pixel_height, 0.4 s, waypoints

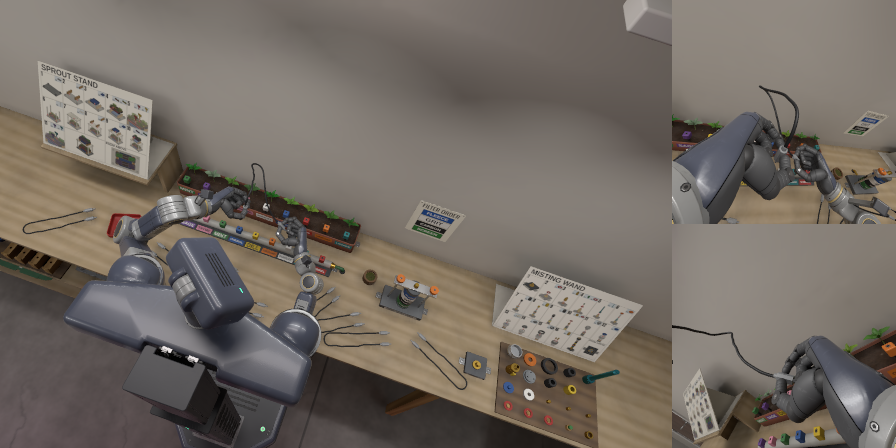R -17 1204 709, -86 3 52, 51 -13 85, 2, tips 20 34 107, 18 58 109, 6 45 63, -11 43 56, -22 42 51. L -112 1067 669, 80 59 -11, -10 -5 -99, 1, tips 17 -35 105, 19 -56 108, 7 -45 63, -10 -43 56, -22 -41 51. Base. Camera 1471, 13 85 51, 99 -15 0

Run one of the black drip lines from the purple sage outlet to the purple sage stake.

R275236189497518516498t501508495i502492495m500500499r500500500l500500499 L248195489504493492499t502486492i504516489m500500500r500500500l500500500 B500500500
